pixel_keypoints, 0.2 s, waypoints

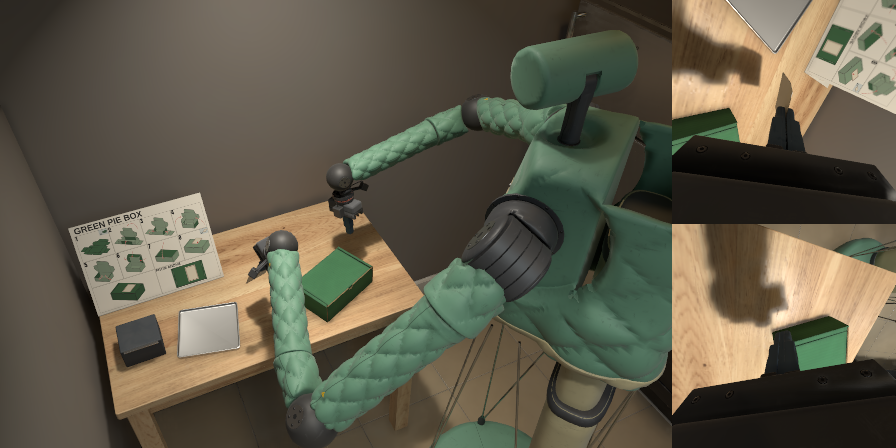R 46 19 1992, 16 81 56, 74 28 -62, 0. L -223 129 1779, -37 33 87, -53 -84 10, 0. Base. Camera 1466, -3 -75 -66

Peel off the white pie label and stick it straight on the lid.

R507463500 L457539510441551508445559509 B500500500
